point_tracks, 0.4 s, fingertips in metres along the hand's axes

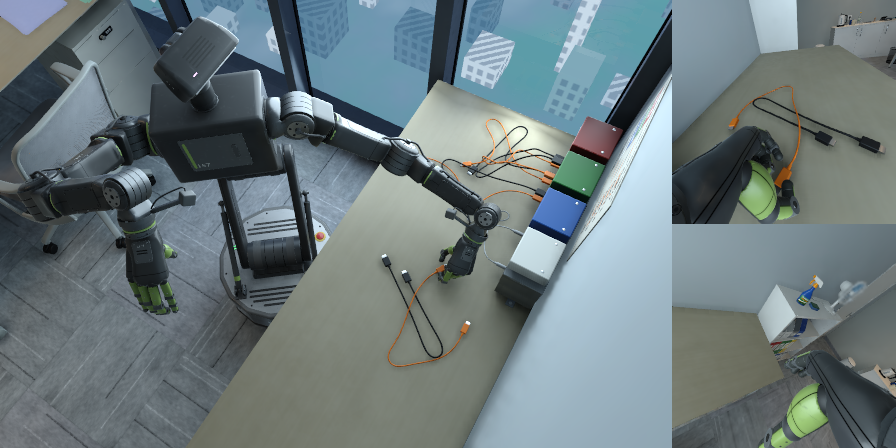R -331 115 1094, 8 44 89, 10 89 -45, 96, tips 15 -12 123, 21 106 124, 4 106 125, -13 107 122, -28 104 102. L 305 130 1597, -39 32 86, 18 -89 41, 17, tips 17 -24 107, 17 -69 108, 7 -43 74, -10 -40 66, -22 -39 59. Base. Camera 1526, -8 -44 -89
0: (148.1, 256.9, 0.986)
1: (172.0, 253.5, 1.119)
2: (170.2, 307.3, 1.068)
3 thumb: (0.015, -0.012, 0.123)
4 index: (0.021, 0.106, 0.124)
5 middle: (0.004, 0.106, 0.125)
6 ring: (-0.013, 0.107, 0.122)
7 little: (-0.028, 0.104, 0.102)
10: (462.7, 256.1, 1.494)
11: (439.0, 261.2, 1.605)
12: (437.8, 272.9, 1.589)
13 thumb: (0.017, -0.024, 0.107)
14 index: (0.017, -0.069, 0.108)
15 middle: (0.007, -0.043, 0.074)
16 ring: (-0.010, -0.040, 0.066)
17 little: (-0.022, -0.039, 0.059)
base: (0.000, 0.000, 0.000)

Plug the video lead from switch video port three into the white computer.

0: (148.1, 256.9, 0.986)
1: (172.0, 253.5, 1.120)
2: (170.2, 307.3, 1.068)
10: (463.2, 255.0, 1.484)
11: (439.4, 259.9, 1.595)
12: (438.1, 271.7, 1.580)
14 index: (0.017, -0.070, 0.108)
15 middle: (0.007, -0.044, 0.074)
17 little: (-0.021, -0.039, 0.060)
